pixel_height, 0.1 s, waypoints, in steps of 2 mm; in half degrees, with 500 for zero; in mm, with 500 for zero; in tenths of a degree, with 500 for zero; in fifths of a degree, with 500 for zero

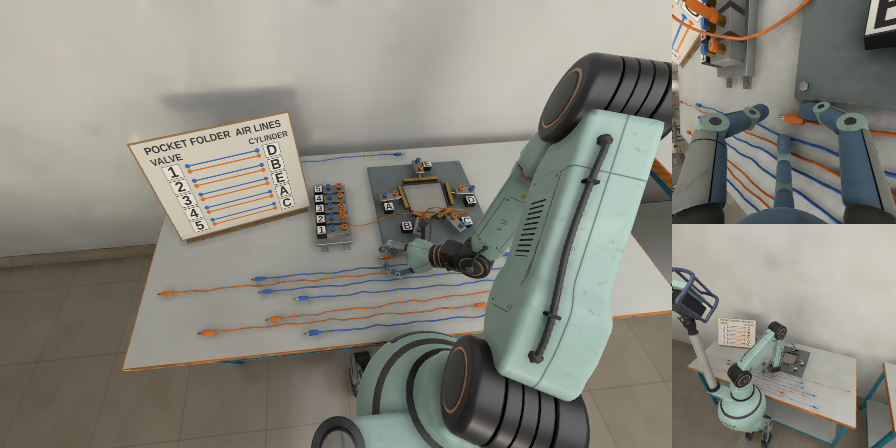R 159 720 308, -63 71 32, 63 71 -32, 41, tips 0 -28 147, 25 14 146, -25 14 147. Base. Head -5 60. Camera 1551, 0 87 50, 100 0 0

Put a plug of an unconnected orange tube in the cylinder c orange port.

R385255410500501499471t500514500i488494500m513493500 B500500500 E498499
